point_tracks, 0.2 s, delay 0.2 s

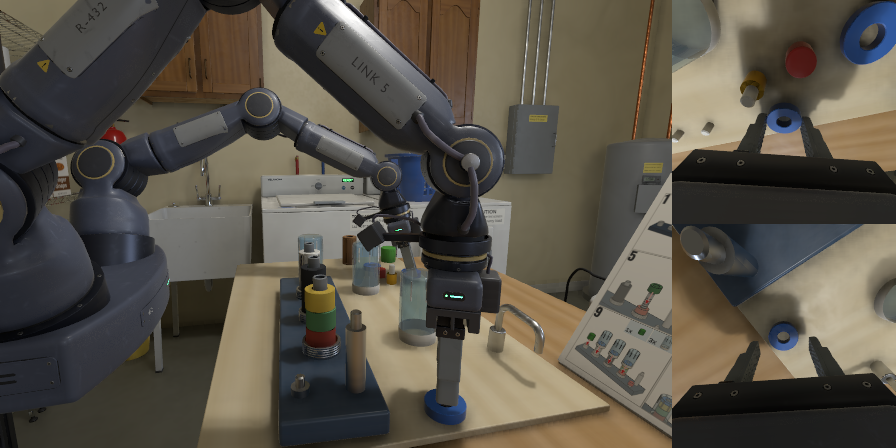R 121 160 381, 0 98 17, 28 -17 94, 63. L 177 104 820, 29 95 11, 19 -17 97, 44. Base. Camera 280, 0 -99 -17
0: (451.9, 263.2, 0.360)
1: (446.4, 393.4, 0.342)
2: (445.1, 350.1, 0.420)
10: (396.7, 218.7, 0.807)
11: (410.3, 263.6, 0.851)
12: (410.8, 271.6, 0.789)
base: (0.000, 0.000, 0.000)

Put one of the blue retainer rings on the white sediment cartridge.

0: (451.7, 263.1, 0.360)
1: (446.2, 393.3, 0.342)
2: (445.0, 350.0, 0.420)
10: (388.5, 177.2, 0.776)
11: (404.5, 226.2, 0.813)
12: (404.2, 230.6, 0.761)
